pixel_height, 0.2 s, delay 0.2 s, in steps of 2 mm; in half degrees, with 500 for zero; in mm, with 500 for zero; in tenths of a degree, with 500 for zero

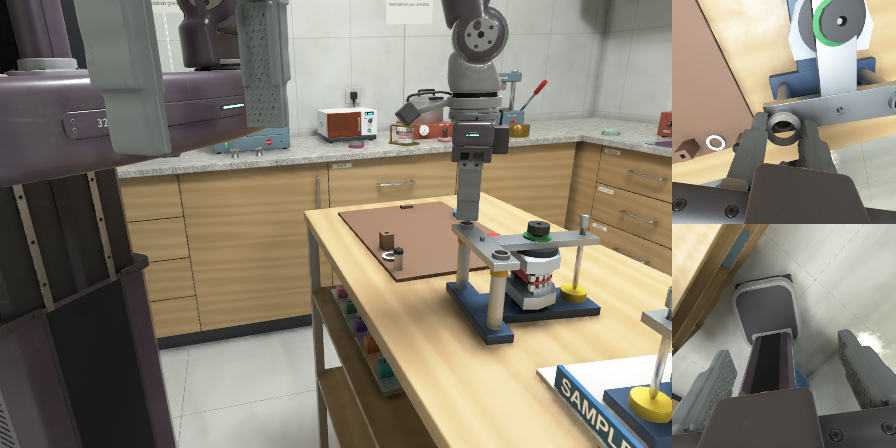R -69 22 255, 0 100 0, -44 0 -90, 94. L 180 188 599, 0 100 0, -27 0 -96, 30. Base. Camera 1187, -1 33 95, 100 3 0

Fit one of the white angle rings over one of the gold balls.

R213115583500500500500 L466212495500500500470 B500500500
